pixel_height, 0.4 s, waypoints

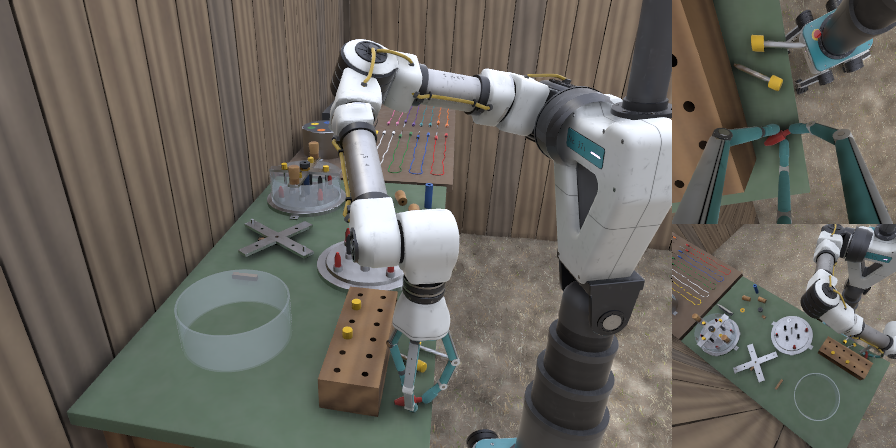R 115 613 584, 0 100 0, 60 0 -80, 17, tips 0 -14 200, 13 8 199, -13 8 200. Base. Camera 625, -1 45 89, 100 2 0

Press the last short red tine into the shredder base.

R415396013500500500483t500504499i496497499m505497499 B500500500
